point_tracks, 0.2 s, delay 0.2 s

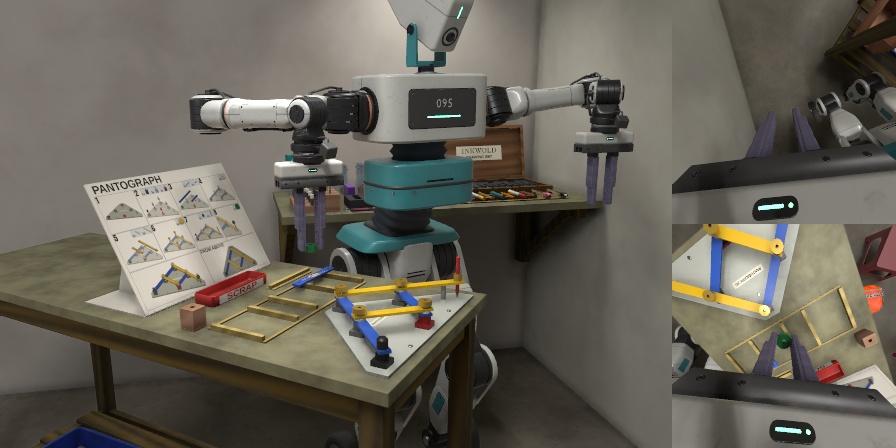R -51 40 1177, 1 98 22, -94 9 -34, 25. L 655 -61 1453, 2 98 22, -99 5 -13, 31. Base. Camera 435, -2 -98 -22
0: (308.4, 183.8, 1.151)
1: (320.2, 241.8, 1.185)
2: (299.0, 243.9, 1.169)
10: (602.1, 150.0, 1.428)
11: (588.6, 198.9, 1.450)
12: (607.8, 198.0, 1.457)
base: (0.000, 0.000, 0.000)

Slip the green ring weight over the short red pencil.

0: (356.7, 181.3, 1.166)
1: (362.2, 239.1, 1.195)
2: (352.9, 240.1, 1.188)
10: (602.1, 150.1, 1.428)
11: (588.6, 198.9, 1.450)
12: (607.7, 198.0, 1.457)
